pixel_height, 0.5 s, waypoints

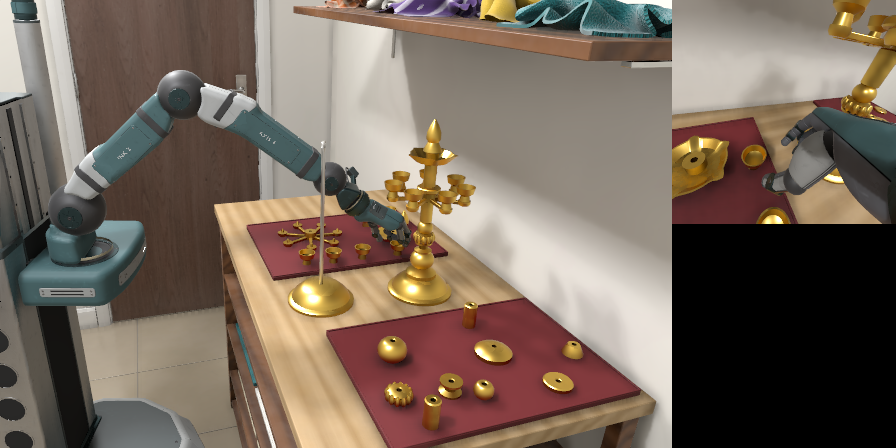R 151 553 1228, 23 87 44, 90 -1 -45, 33, tips 15 14 124, 15 80 125, 6 44 74. Base. Camera 619, 1 39 92, 100 -3 0

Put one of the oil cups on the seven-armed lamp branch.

R396239052500495500501t500500500i501499500m500500500 B500500500
